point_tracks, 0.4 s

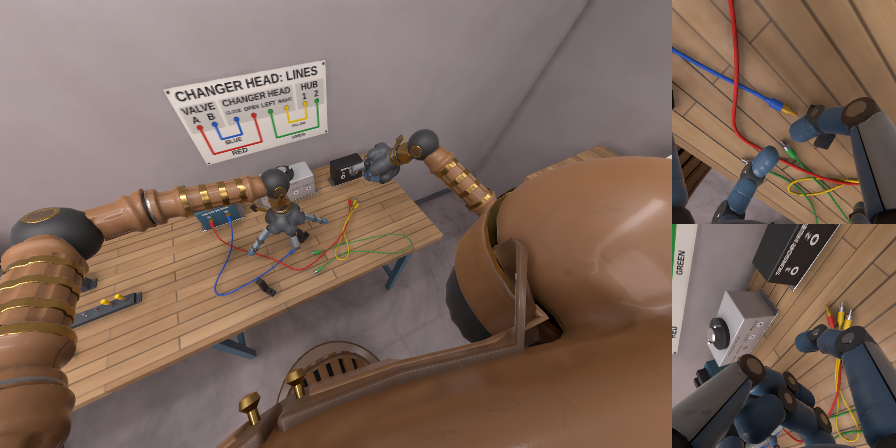R 96 -197 859, -51 7 86, 15 99 1, 0, tips 0 26 138, 30 0 179, 0 -22 95, -30 0 179. L -169 55 844, 0 59 81, -48 -71 52, 24, tips 0 22 163, 146 0 157, 0 -22 163, -145 0 159. Base. Camera 809, 0 -58 -81
0: (381.5, 162.0, 0.756)
1: (359.7, 169.0, 0.859)
2: (360.4, 174.1, 0.859)
3: (0.000, 0.026, 0.138)
4: (0.030, 0.000, 0.179)
5: (0.000, -0.022, 0.095)
6: (-0.030, 0.000, 0.179)
10: (284.4, 218.3, 0.747)
11: (288.0, 233.3, 0.855)
12: (292.4, 241.9, 0.833)
13: (0.000, 0.022, 0.163)
14: (0.146, 0.000, 0.157)
15: (0.000, -0.022, 0.163)
16: (-0.145, 0.000, 0.159)
base: (0.000, 0.000, 0.000)

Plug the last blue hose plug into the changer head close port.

0: (381.5, 162.0, 0.757)
1: (359.7, 169.0, 0.860)
2: (360.5, 174.1, 0.860)
3: (0.000, 0.035, 0.123)
4: (0.029, 0.000, 0.179)
5: (0.000, -0.022, 0.103)
10: (287.0, 229.6, 0.797)
11: (290.2, 242.2, 0.905)
12: (294.3, 250.7, 0.883)
14: (0.146, -0.001, 0.157)
16: (-0.147, 0.000, 0.157)
